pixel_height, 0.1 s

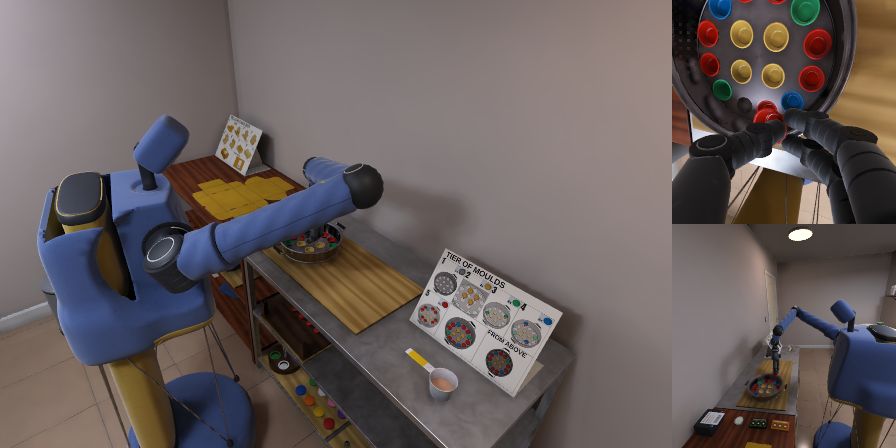R -92 945 1438, -17 97 17, 66 24 -71, 0, tips 0 -10 176, 15 9 177, -15 8 177. Base. Camera 1093, 1 52 85, 100 -2 0

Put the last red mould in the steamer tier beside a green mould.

R299231148500490500500t500504499i500497499m500497499 B500500500
